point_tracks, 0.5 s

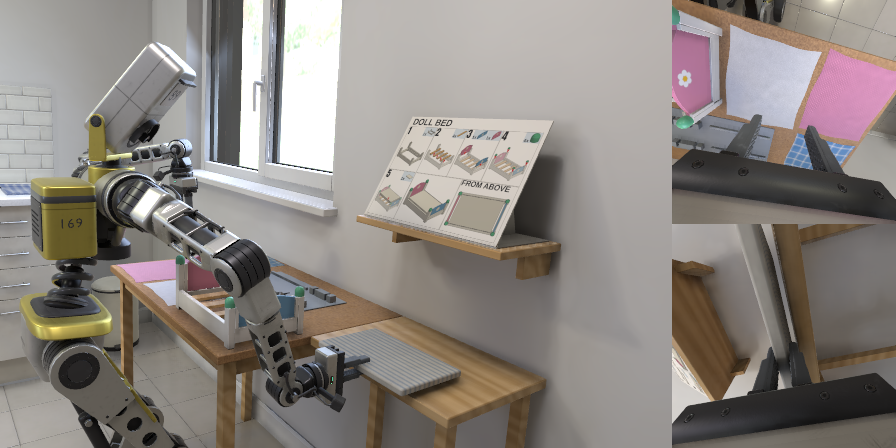R 61 318 1237, 80 -7 60, -5 98 18, 15. L -487 -34 1768, 2 97 23, -60 -17 78, 60. Base. Camera 547, 6 -98 -18
0: (318.9, 376.1, 1.165)
1: (362.6, 356.4, 1.234)
2: (361.6, 371.0, 1.240)
10: (181.2, 175.7, 1.740)
11: (179.4, 210.7, 1.799)
12: (189.1, 214.6, 1.736)
base: (0.000, 0.000, 0.000)

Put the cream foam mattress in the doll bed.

0: (320.2, 351.4, 1.155)
1: (364.0, 335.9, 1.225)
2: (363.4, 344.4, 1.229)
10: (181.2, 175.7, 1.740)
11: (179.3, 210.7, 1.799)
12: (189.1, 214.6, 1.736)
